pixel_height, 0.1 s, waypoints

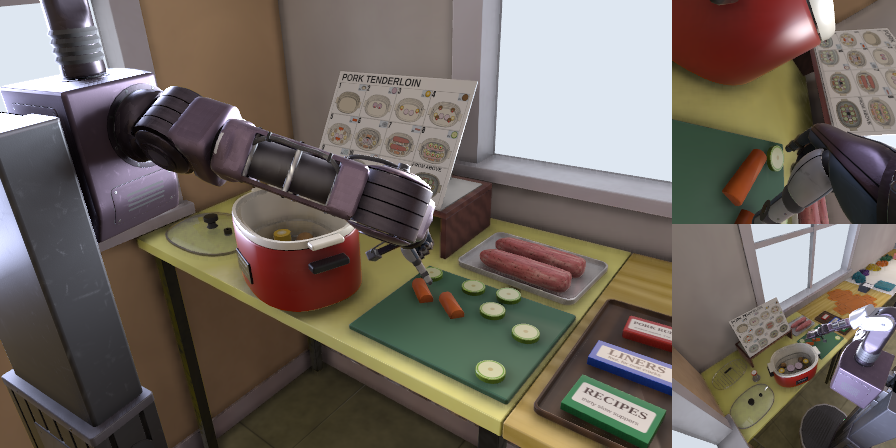R 132 555 934, 40 92 4, -10 0 100, 54, tips 13 -6 105, 12 85 105, 5 37 63, -8 33 55, -18 33 50. Base. Camera 628, -3 43 90, 100 8 0

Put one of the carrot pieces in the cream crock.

R421274059500500500499t500500500m500500500r500500499l500500500
